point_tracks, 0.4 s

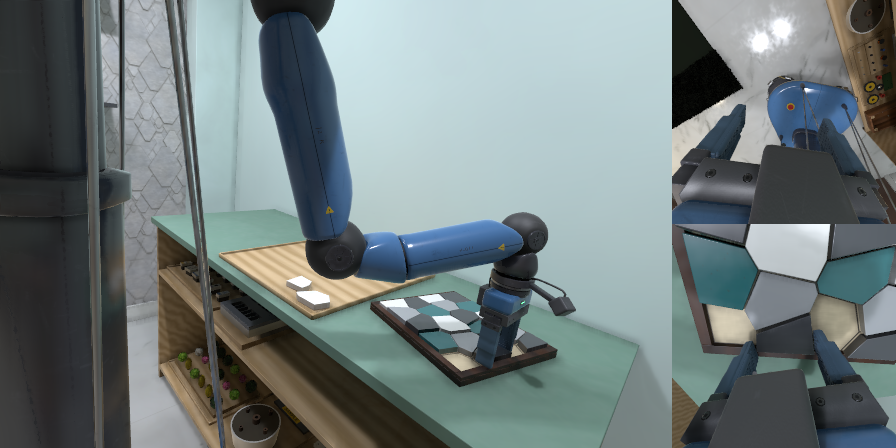R 293 234 637, -11 97 22, 74 -7 67, 73. L -563 83 771, -11 97 23, 99 9 8, 94. Base. Camera 1133, 11 -97 -23
0: (508.2, 289.6, 0.610)
1: (482.6, 358.3, 0.606)
2: (504.5, 342.2, 0.668)
10: (79.2, 207.7, 0.744)
11: (109.2, 262.3, 0.776)
12: (55.4, 258.2, 0.766)
base: (0.000, 0.000, 0.000)

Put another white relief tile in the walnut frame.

0: (509.0, 284.6, 0.609)
1: (483.2, 353.5, 0.604)
2: (505.3, 337.8, 0.666)
10: (79.2, 207.6, 0.744)
11: (109.3, 262.3, 0.776)
12: (55.4, 258.2, 0.766)
